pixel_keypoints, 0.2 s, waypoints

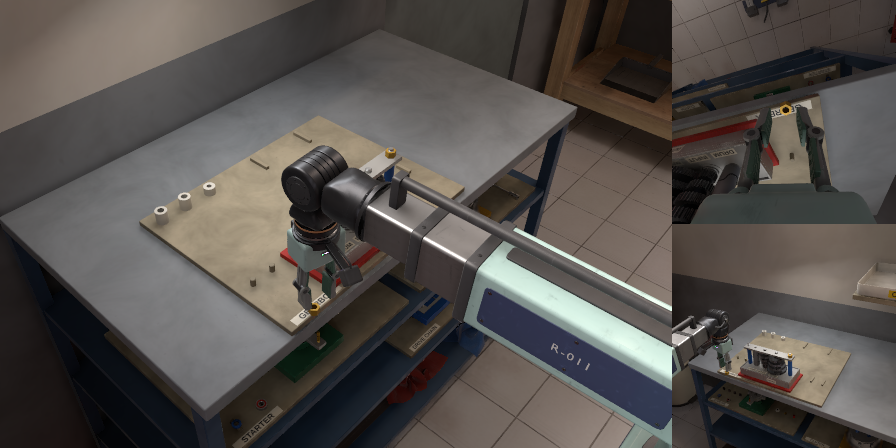R -30 109 1035, -1 75 66, -82 37 -43, 32. Base. Camera 826, 1 -75 -66

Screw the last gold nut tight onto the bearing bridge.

R476525514491597513463618513 B499500500
